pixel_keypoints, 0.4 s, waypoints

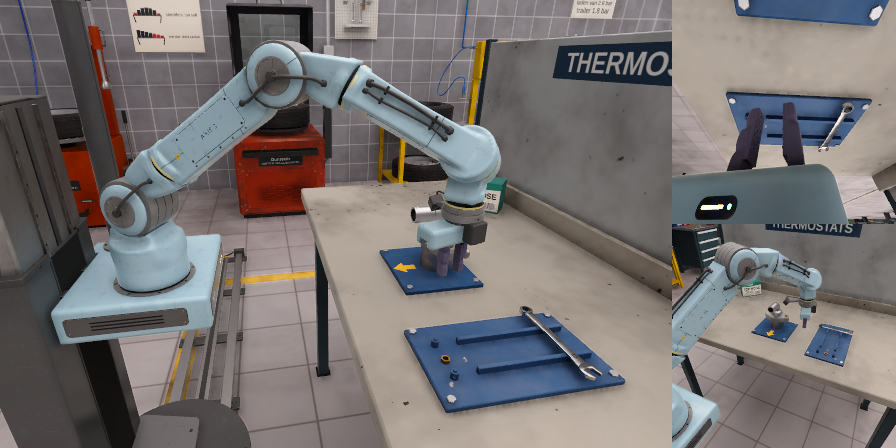R 212 72 693, 0 92 40, 89 -18 41, 24. Base. Camera 440, 0 -92 -39

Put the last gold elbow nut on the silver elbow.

R624558336604669341623653355
